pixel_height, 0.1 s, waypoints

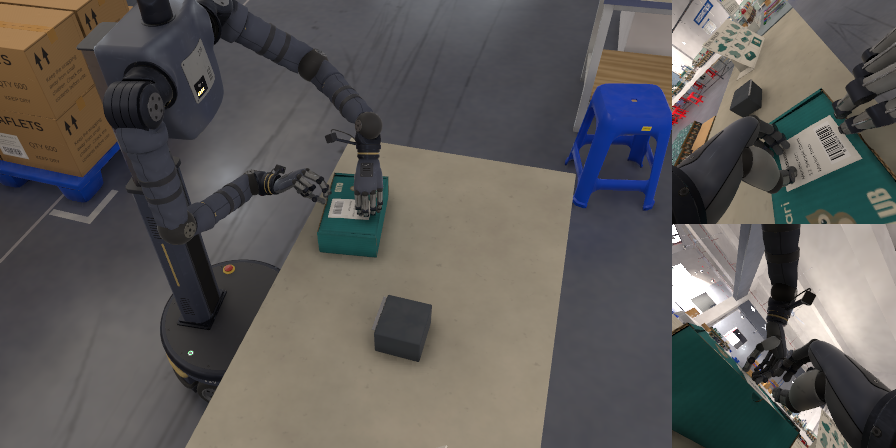R -113 1150 1254, 77 41 -49, 47 -88 0, 14, tips 15 32 125, 24 61 125, 6 61 125, -10 40 66, -22 39 60. L -4 1170 1226, 0 100 0, 10 0 99, 27, tips 15 -27 124, 21 -70 125, 4 -68 125, -13 -70 121, -28 -72 109. Base. Camera 1264, -5 71 70, 100 7 0

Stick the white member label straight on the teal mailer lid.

R323195112500500502501t500499500i500500500m500500500r500500500l500500500 L362207086501500501507t500505500i500501500m499494501r500500500l500500500 B501500501
